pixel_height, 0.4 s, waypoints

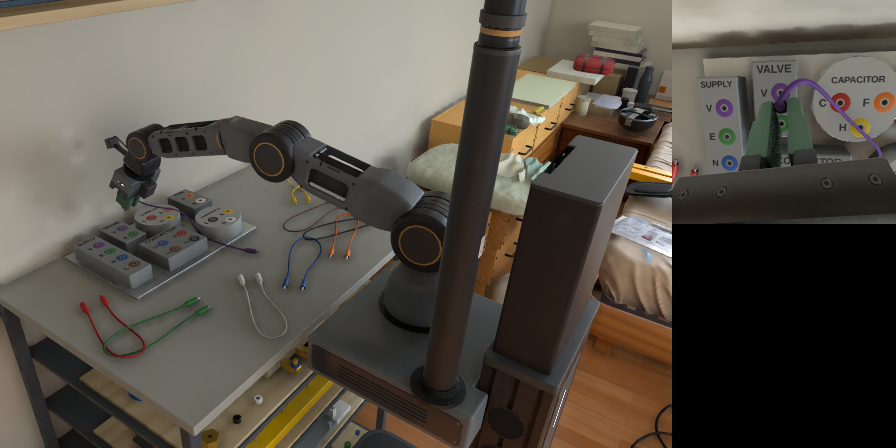R -468 646 1187, -45 87 22, 45 0 89, 10. Base. Camera 772, 2 50 86, 100 -4 0

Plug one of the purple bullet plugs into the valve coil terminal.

R122204111502501504490 B500500500
